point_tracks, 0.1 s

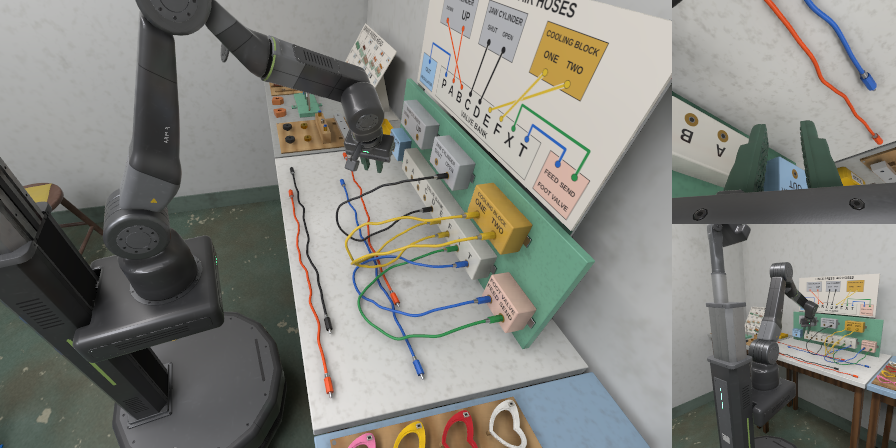R 99 -152 903, 20 37 91, -92 -25 30, 25. Base. Camera 1439, 0 -74 -68
0: (367.4, 138.5, 0.794)
1: (380.5, 167.0, 0.897)
2: (364.3, 163.7, 0.910)
base: (0.000, 0.000, 0.000)

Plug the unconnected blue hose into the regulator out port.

0: (361.7, 141.4, 0.819)
1: (371.9, 167.7, 0.927)
2: (355.6, 165.7, 0.935)
